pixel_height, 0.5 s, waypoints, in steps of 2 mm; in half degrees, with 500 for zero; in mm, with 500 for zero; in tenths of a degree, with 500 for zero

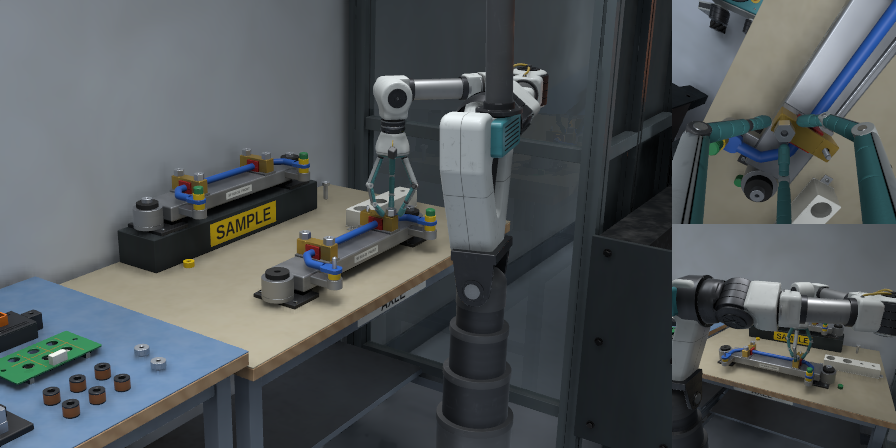R 139 713 2228, 0 100 1, -83 0 55, 38, tips 0 -25 199, 22 13 199, -22 13 199. Base. Camera 1648, 0 32 95, 100 0 0

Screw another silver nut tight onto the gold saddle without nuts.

R390209468500495500492t500505500i494496499m507496499 B500500500
